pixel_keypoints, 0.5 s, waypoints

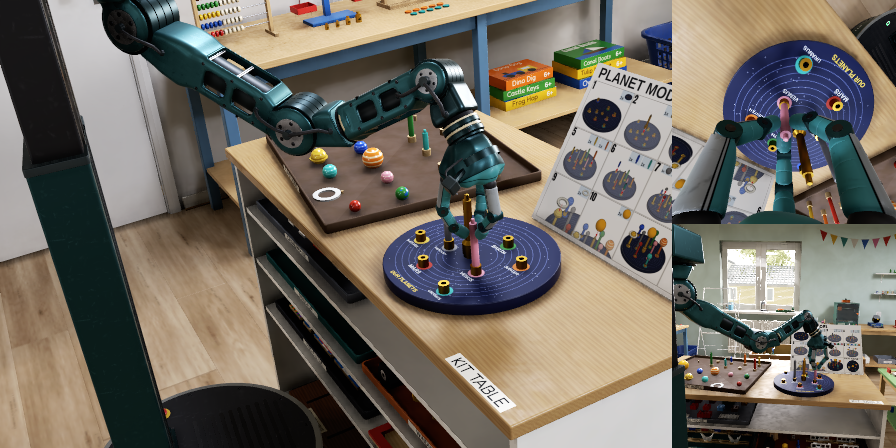R 220 7 1337, 12 87 47, -55 -34 77, 13, tips 0 -13 151, 14 8 151, -12 7 151. Base. Camera 755, -12 -88 -46

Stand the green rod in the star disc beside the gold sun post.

R633394496644503494628491499t500495501i502501500m496502501 B500500500
